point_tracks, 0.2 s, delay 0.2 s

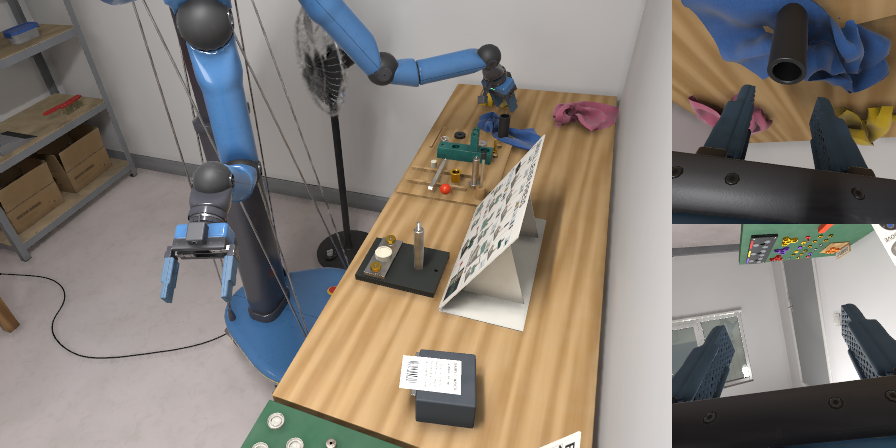R -236 118 880, -2 89 -45, 99 -4 -11, 94. L 564 -397 1722, 48 46 74, -59 -46 67, 49. Base. Camera 1717, -10 -78 -61
0: (205.1, 228.9, 0.934)
1: (163.7, 293.1, 0.887)
2: (228.3, 291.8, 0.874)
10: (495.8, 79.2, 1.633)
11: (496.7, 100.3, 1.745)
12: (513.5, 106.7, 1.699)
base: (0.000, 0.000, 0.000)

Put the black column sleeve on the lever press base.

0: (205.1, 228.9, 0.934)
1: (163.7, 293.2, 0.887)
2: (228.4, 291.8, 0.874)
10: (494.7, 90.1, 1.655)
11: (495.9, 110.3, 1.766)
12: (512.5, 116.6, 1.720)
